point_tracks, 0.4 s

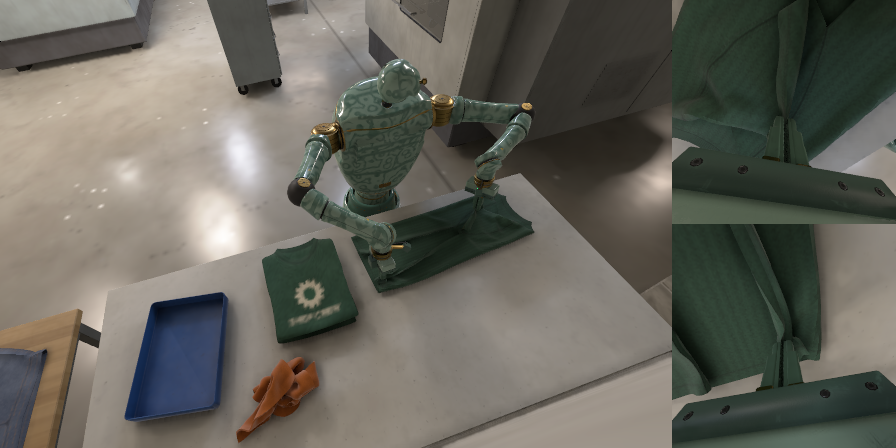R 168 183 1135, 12 71 70, 33 63 -70, 2. L 575 -70 1283, 12 72 69, -73 -41 55, 4. Base. Camera 1853, -7 -61 -79
0: (380.8, 252.5, 1.051)
1: (380.1, 271.6, 1.143)
2: (382.8, 276.2, 1.127)
10: (482.0, 182.0, 1.201)
11: (473.1, 204.6, 1.290)
12: (478.8, 206.8, 1.277)
base: (0.000, 0.000, 0.000)

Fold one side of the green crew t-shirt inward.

0: (380.8, 252.5, 1.051)
1: (380.3, 271.8, 1.142)
2: (382.7, 276.0, 1.128)
10: (481.1, 181.4, 1.202)
11: (472.6, 204.0, 1.291)
12: (477.6, 206.0, 1.280)
